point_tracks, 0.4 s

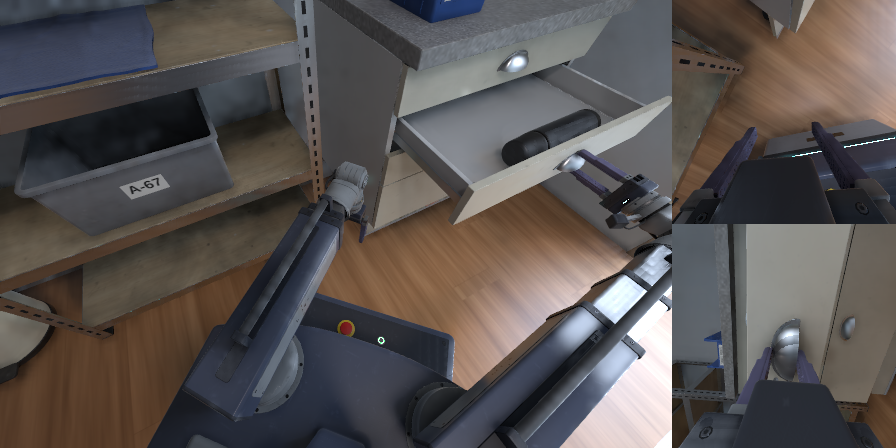R 585 -150 648, -46 -73 50, 0 57 83, 33. L 35 28 814, 0 57 82, 91 35 -23, 80. Camera 1029, 0 -56 -83
0: (627.2, 194.8, 0.587)
1: (585.7, 152.4, 0.626)
2: (569.2, 169.1, 0.670)
10: (348.2, 208.1, 0.715)
11: (361.8, 238.3, 0.802)
12: (331.5, 226.6, 0.825)

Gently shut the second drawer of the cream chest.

0: (591.8, 170.9, 0.629)
1: (550.4, 138.0, 0.681)
2: (545.3, 144.5, 0.697)
10: (348.2, 208.1, 0.715)
11: (361.8, 238.3, 0.802)
12: (331.6, 226.6, 0.825)
